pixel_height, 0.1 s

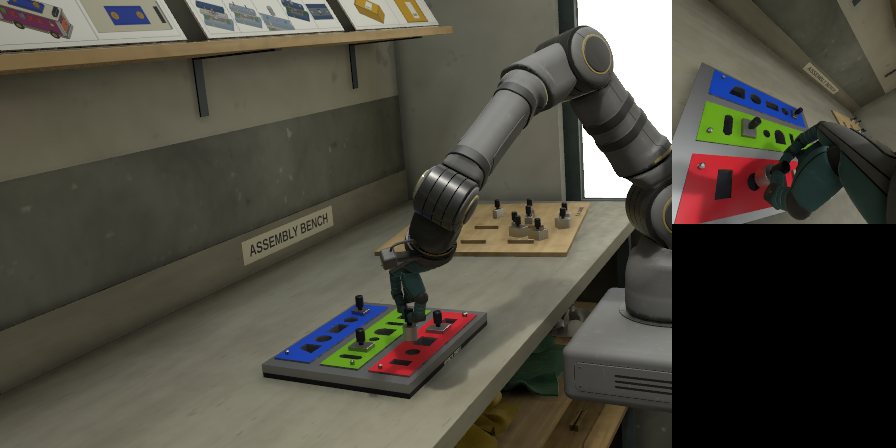R 65 364 1031, 0 100 3, -33 -3 94, 3, tips 16 27 91, 16 48 92, 6 37 52. Base. Camera 433, -2 21 98, 99 10 0

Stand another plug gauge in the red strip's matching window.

R410328057499500500497t501506498i501494497m500500500 B500500500
